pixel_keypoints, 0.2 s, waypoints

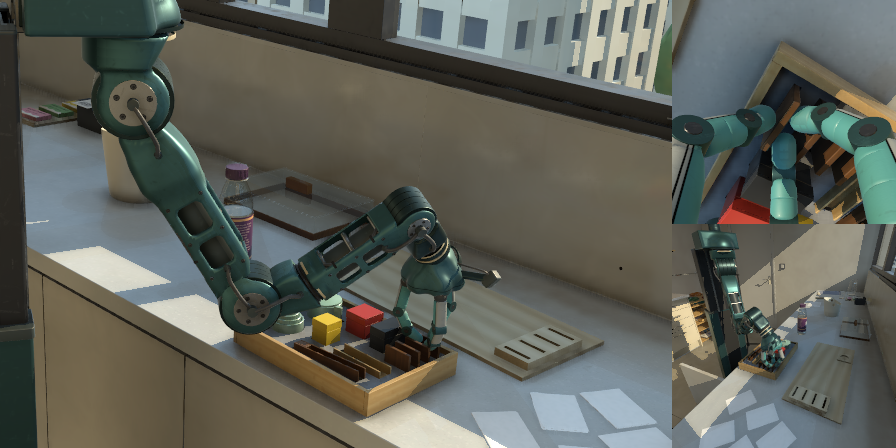R 144 181 1646, -5 92 39, -70 24 -67, 13, tips 0 -16 152, 12 7 152, -12 7 151. Base. Camera 1663, 7 -94 -35

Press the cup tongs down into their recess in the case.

R595563499596658500581669498t500500500i501500500m500500500
